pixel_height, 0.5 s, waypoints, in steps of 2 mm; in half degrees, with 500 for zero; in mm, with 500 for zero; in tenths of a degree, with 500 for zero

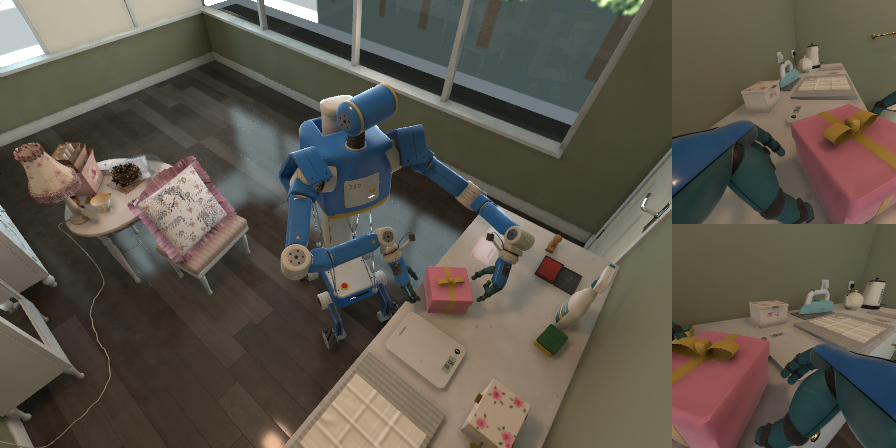R 286 1112 664, 61 79 -7, -12 0 -99, 72, tips 15 3 124, 21 90 125, 4 90 125. L 501 1096 654, -53 85 2, 4 0 100, 49, tips 15 -3 125, 16 -90 126, 7 -43 74. Base. Camera 2028, 0 75 66, 100 0 0

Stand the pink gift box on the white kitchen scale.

R417288454501500508500t500500500i500500500m500500500 L473290454500500504500t500499500i500500500m500500500 B500500500
